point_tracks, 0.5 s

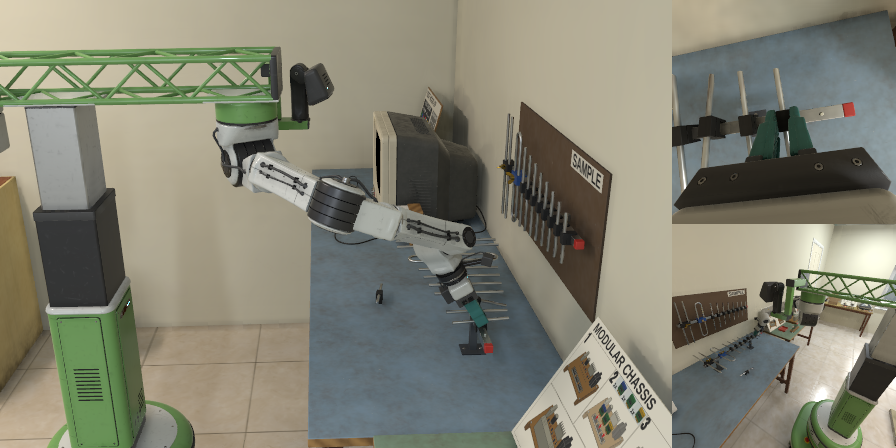R 338 220 1758, 53 79 32, 3 36 -93, 17. Base. Camera 978, -2 -93 -36
0: (454.6, 277.6, 1.720)
1: (477.2, 313.0, 1.776)
2: (480.5, 320.5, 1.741)
base: (0.000, 0.000, 0.000)

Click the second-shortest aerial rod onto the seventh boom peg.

0: (454.9, 282.5, 1.724)
1: (477.8, 318.5, 1.776)
2: (480.3, 324.2, 1.749)
